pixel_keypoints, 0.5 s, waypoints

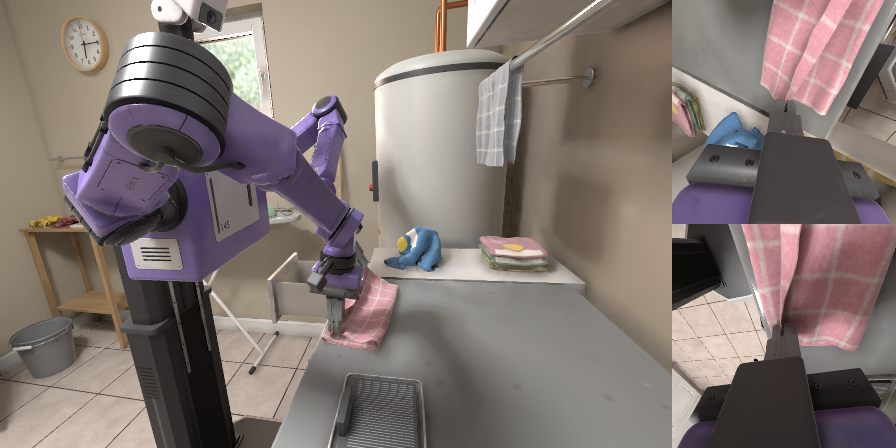R -2 200 612, -4 96 27, 97 10 -21, 2. L 65 97 775, 54 84 10, -81 48 33, 2. Base. Camera 1222, -6 -97 -25

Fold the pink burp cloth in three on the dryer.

R478543494489628480502625474 L499495499518559504527552501 B500500500
